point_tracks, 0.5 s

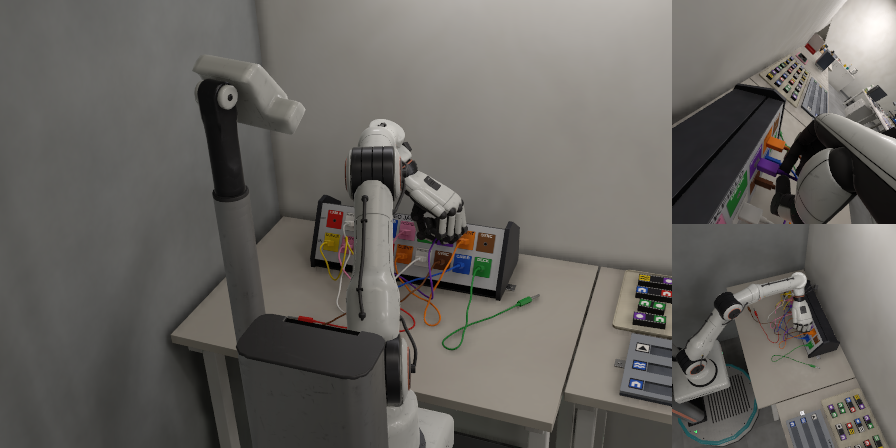R 249 49 1995, 3 91 42, 91 15 -38, 0, tips 24 53 155, 27 76 158, 9 62 105, -14 57 94, -31 55 85. Base. Camera 1178, -7 -87 -50
0: (439.2, 197.8, 1.944)
1: (434.3, 242.8, 1.999)
2: (442.3, 244.1, 1.991)
3: (0.024, 0.053, 0.155)
4: (0.027, 0.076, 0.158)
5: (0.009, 0.062, 0.105)
6: (-0.014, 0.057, 0.094)
7: (-0.031, 0.055, 0.085)
base: (0.000, 0.000, 0.000)

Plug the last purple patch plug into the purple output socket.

0: (439.9, 197.4, 1.958)
1: (435.0, 242.2, 2.013)
2: (442.9, 243.4, 2.005)
3: (0.029, 0.083, 0.137)
4: (0.032, 0.047, 0.137)
5: (0.009, 0.062, 0.099)
6: (-0.014, 0.057, 0.088)
7: (-0.029, 0.056, 0.080)
